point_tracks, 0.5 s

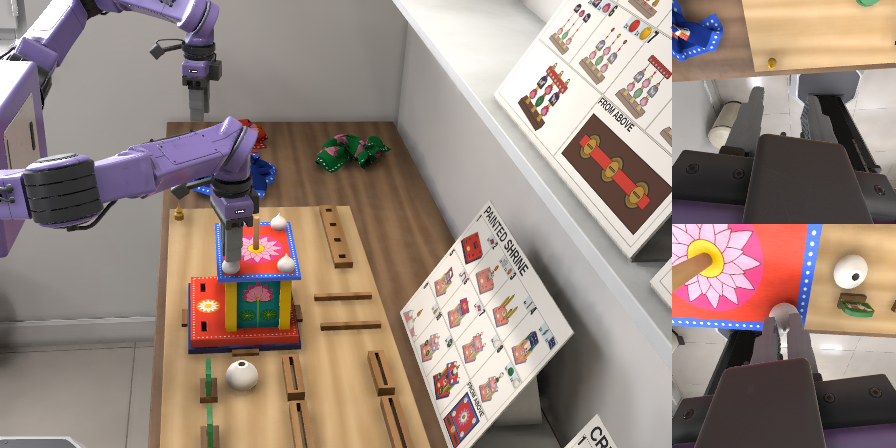R -187 49 1507, -6 87 49, 40 47 -79, 12. L -295 -245 1833, -6 87 50, -11 49 -87, 39. Base. Camera 1012, 6 -87 -50
0: (230.5, 191.0, 1.448)
1: (227.7, 246.2, 1.520)
2: (233.1, 255.1, 1.495)
10: (197.9, 56.8, 1.773)
11: (195.5, 115.2, 1.807)
12: (202.2, 105.1, 1.858)
base: (0.000, 0.000, 0.000)

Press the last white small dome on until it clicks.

0: (230.2, 200.3, 1.457)
1: (227.5, 254.8, 1.529)
2: (232.8, 263.8, 1.504)
10: (197.8, 56.7, 1.773)
11: (195.4, 115.2, 1.807)
12: (202.2, 105.1, 1.858)
